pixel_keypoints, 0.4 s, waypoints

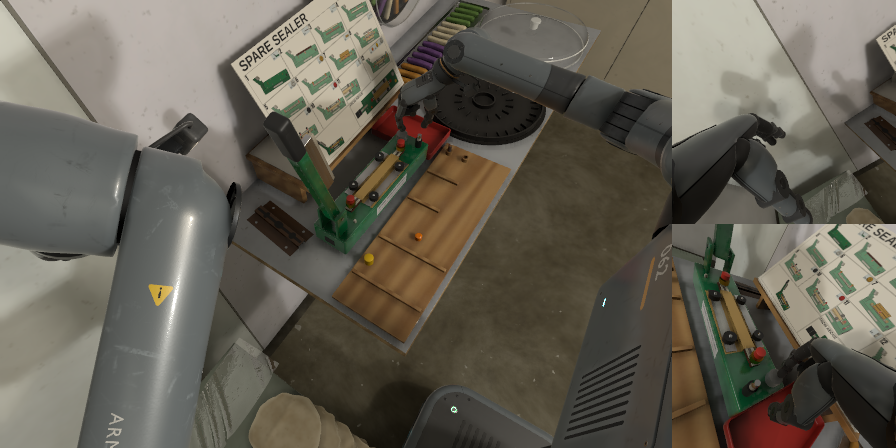R 194 -252 1006, 7 55 83, -100 1 8, 22, tips 17 20 124, 26 73 125, 6 43 75, -13 40 67. L -219 29 419, 7 55 83, 85 41 -34, 96, tips 17 13 122, 29 -106 123, 6 -107 125, -18 -107 121. Base. Camera 1660, -7 -55 -83

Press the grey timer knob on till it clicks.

R579296511585354510565354510t500499500i500500500m500500500r500500500 L216429502330578501256506501 B500500500
